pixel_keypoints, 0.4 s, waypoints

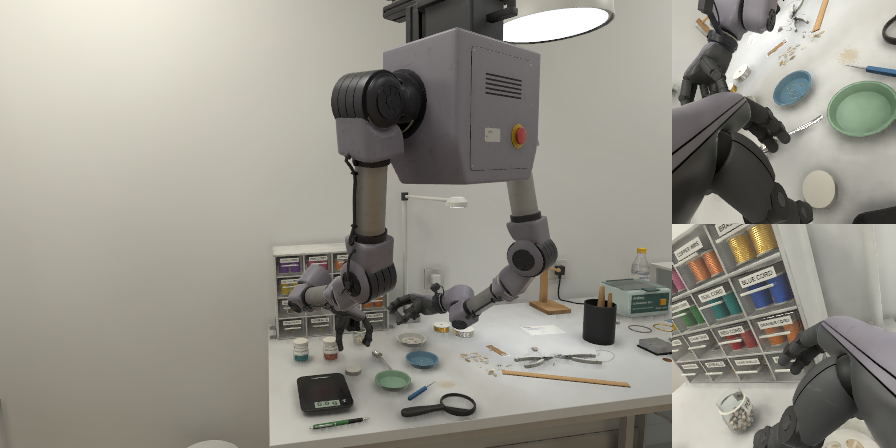R 198 300 1391, -83 56 1, -16 -26 95, 70, tips 15 4 125, 24 89 125, 5 89 125, -11 40 66, -27 38 60. L 50 341 1202, 3 99 13, -91 8 -40, 64, tips 15 -7 124, 24 -86 125, 5 -86 125, -11 -40 66, -27 -38 59. Base. Camera 1332, -3 -99 -13

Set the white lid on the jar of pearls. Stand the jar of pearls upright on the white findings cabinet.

R573612497543647505540630506t500500499i500500500m500500500r500500500l500500500 L516616500501681499531672502t500500500i500500500m500500500r500500500l500500500 B500500500
